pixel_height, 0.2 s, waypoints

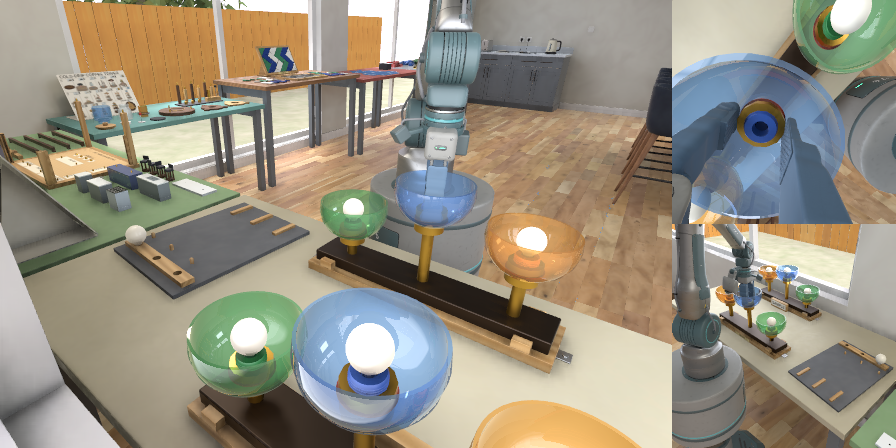R 181 287 679, 1 100 6, 24 -6 97, 54. Base. Camera 484, 0 44 90, 100 -1 0

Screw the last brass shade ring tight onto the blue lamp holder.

R438203196499556499491 B500500500
